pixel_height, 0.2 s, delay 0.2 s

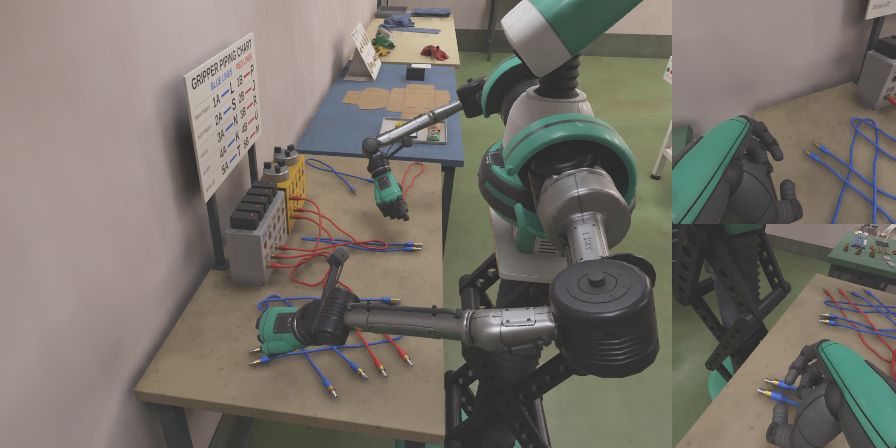R 200 735 1229, 49 87 -3, -5 -1 -100, 12, tips 17 28 107, 18 67 108, 6 43 74, -10 40 66, -21 39 60. L -81 638 655, 10 87 49, 98 1 -21, 13, tips 18 -27 106, 17 -67 108, 6 -43 74, -10 -40 66, -22 -39 59. Base. Camera 818, 0 53 85, 100 0 0

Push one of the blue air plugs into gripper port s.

R407219074500500504501t500500500i500500500m500500500r500500500l500500500 L290335180500500500501t500500500i500500500m500500500r500500500l500500500 B500500500
